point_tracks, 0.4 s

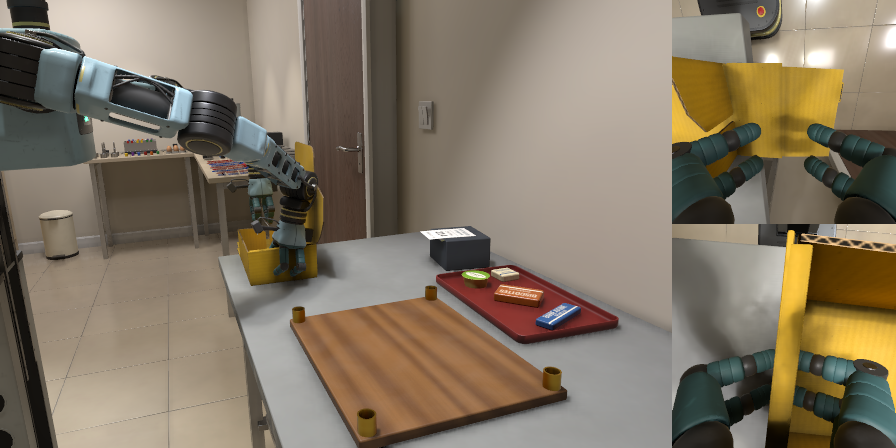R -124 125 1165, -19 97 14, -39 -20 90, 4, tips 19 -10 108, 19 9 108, -19 6 108, -19 -16 106. L -209 1 1452, 6 99 16, -27 -14 95, 40, tips 19 28 112, 19 -28 113, -19 -28 113, -19 28 113. Base. Camera 401, -4 -97 -24
0: (290.1, 226.5, 1.149)
1: (282.4, 278.8, 1.155)
2: (279.4, 275.7, 1.176)
3: (0.019, -0.010, 0.108)
4: (0.019, 0.009, 0.108)
5: (-0.019, 0.006, 0.108)
6: (-0.019, -0.016, 0.106)
10: (258.5, 181.5, 1.433)
11: (260.5, 222.0, 1.481)
12: (263.4, 224.9, 1.423)
13: (0.019, 0.028, 0.112)
14: (0.019, -0.028, 0.113)
15: (-0.019, -0.028, 0.113)
16: (-0.019, 0.028, 0.113)
base: (0.000, 0.000, 0.000)

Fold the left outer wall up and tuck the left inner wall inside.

0: (290.0, 228.2, 1.149)
1: (281.9, 280.2, 1.157)
2: (279.4, 277.6, 1.175)
3: (0.019, -0.002, 0.103)
4: (0.019, 0.002, 0.106)
5: (-0.019, 0.001, 0.105)
6: (-0.019, -0.013, 0.104)
10: (257.2, 183.3, 1.468)
11: (259.2, 222.7, 1.516)
12: (262.0, 225.6, 1.459)
13: (0.019, 0.029, 0.112)
16: (-0.019, 0.029, 0.113)
